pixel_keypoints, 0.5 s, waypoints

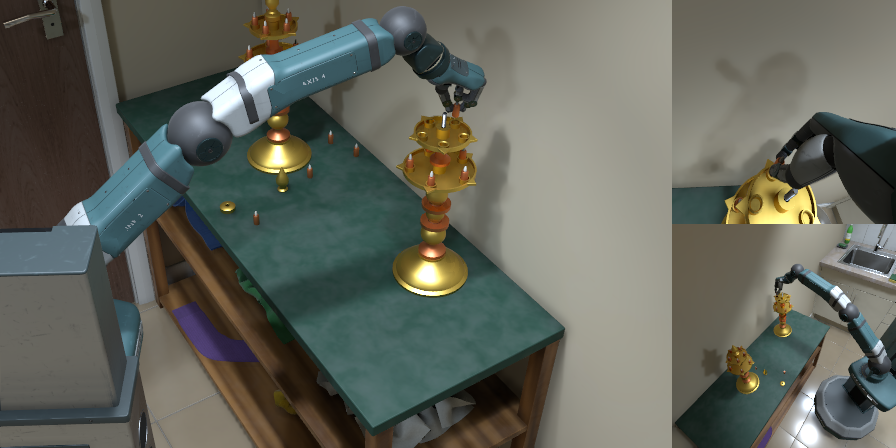R 215 -210 1606, -2 53 85, 100 -2 3, 0, tips 15 37 124, 16 59 125, 7 45 63. Base. Camera 1253, 0 -76 -65

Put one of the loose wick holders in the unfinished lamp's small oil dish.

R629259501616327501624327501t501516494i502485494m500499501 B500500500
